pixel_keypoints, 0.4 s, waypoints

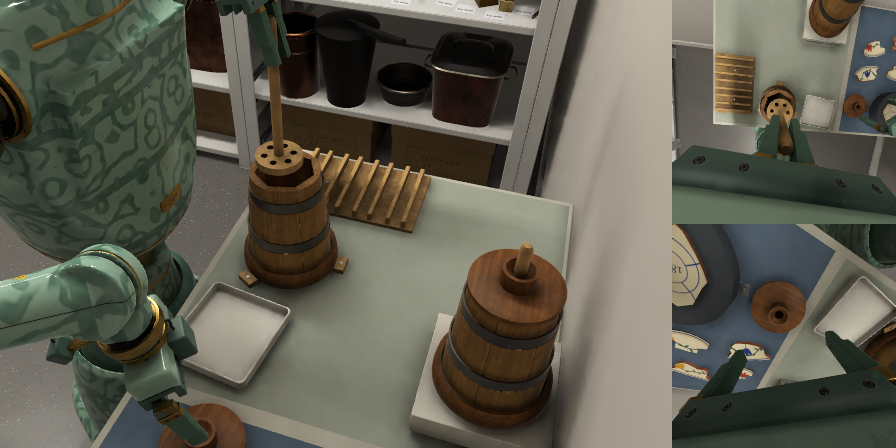R -176 197 765, 24 64 73, -32 -66 68, 110. L -78 -224 844, 23 78 58, -43 62 -66, 14. Base. Camera 796, 0 -72 -69

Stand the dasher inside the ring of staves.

R305669500 L424240605445362603452351590 B500500500
